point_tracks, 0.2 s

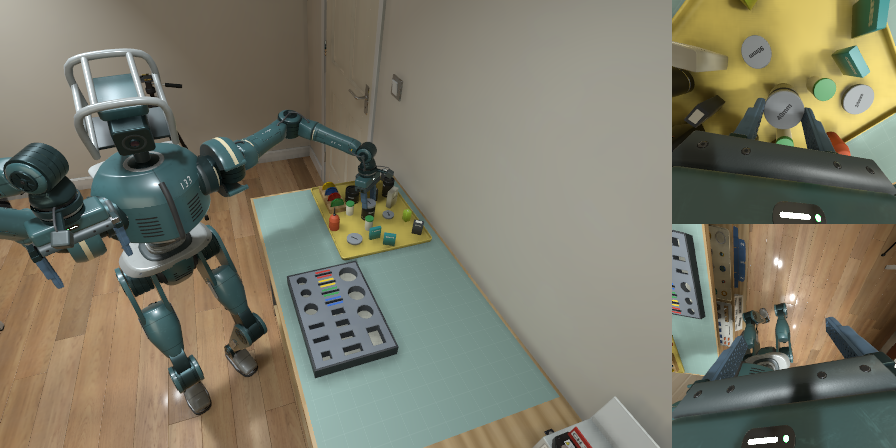R -449 74 701, -2 75 66, -73 44 -52, 110. L 127 -87 1463, 9 80 59, -56 53 -63, 52. Base. Camera 984, 2 -75 -66
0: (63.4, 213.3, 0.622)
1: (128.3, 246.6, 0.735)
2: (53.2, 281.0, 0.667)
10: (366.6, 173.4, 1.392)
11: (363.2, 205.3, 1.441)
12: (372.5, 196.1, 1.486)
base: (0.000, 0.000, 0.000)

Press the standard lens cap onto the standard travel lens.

0: (63.2, 213.6, 0.622)
1: (128.2, 246.8, 0.735)
2: (53.1, 281.3, 0.668)
10: (366.4, 174.2, 1.394)
11: (362.1, 207.0, 1.438)
12: (373.4, 195.7, 1.493)
